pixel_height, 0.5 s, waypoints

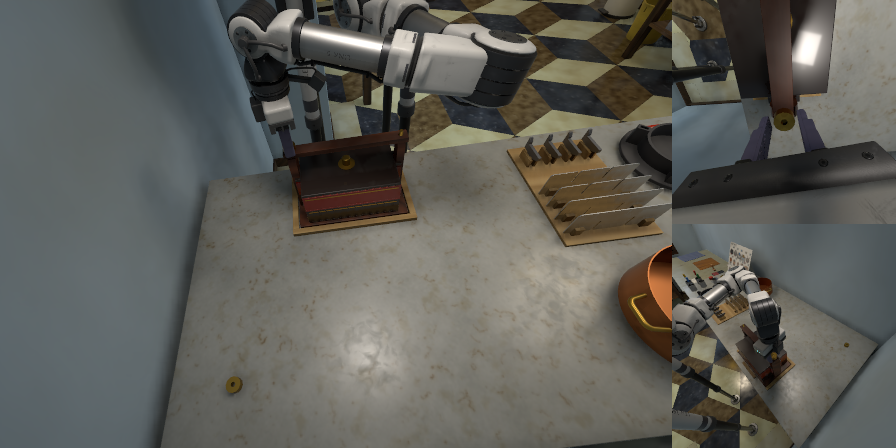R -143 425 498, 0 100 -1, 26 -1 -96, 36. Base. Camera 623, -8 83 56, 100 9 0

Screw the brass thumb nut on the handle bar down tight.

R287143199501365501500
